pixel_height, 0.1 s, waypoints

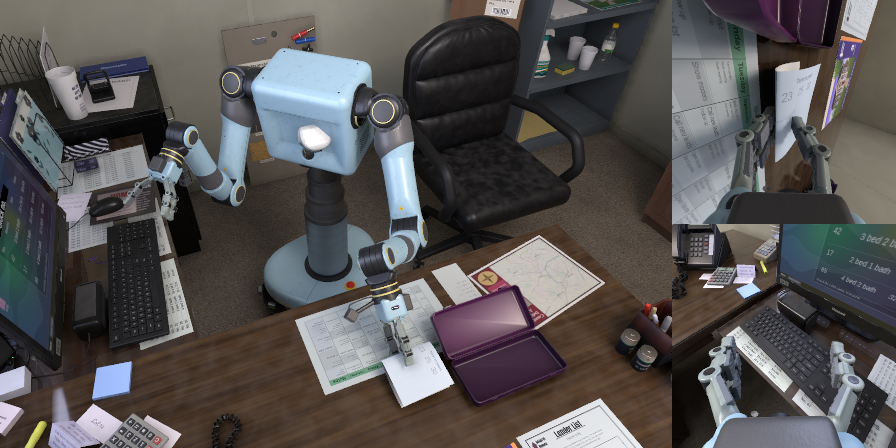R -513 834 960, -35 50 -79, -92 -1 40, 104. L 131 962 594, 27 68 -69, 25 -74 -63, 21. Camera 999, -2 68 73, 100 2 0

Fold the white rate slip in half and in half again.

R145211165500500500500 L406351062522506506514
